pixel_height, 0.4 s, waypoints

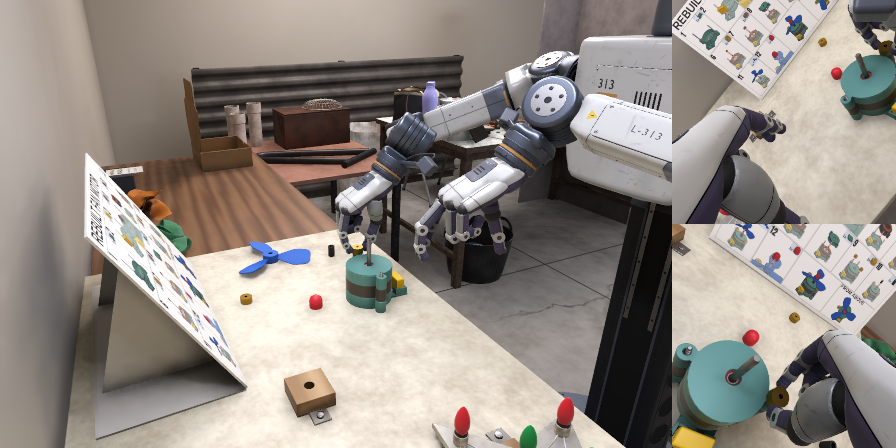R 33 380 813, -3 100 -1, -95 -3 -32, 7, tips 14 32 124, 16 64 125, 6 44 68, -10 40 61, -21 40 54. L 176 300 628, 0 100 0, 100 0 7, 96, tips 15 11 123, 24 -104 125, 6 -104 125, -10 -40 66, -21 -39 60. Base. Camera 462, -1 38 92, 100 2 0

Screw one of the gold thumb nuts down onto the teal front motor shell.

R357245083499550500493t500501500i500498499m500500500r500500499l500500499 L460247162500500500499t500500500i500500500m500500500r500500500l500500500 B500500500
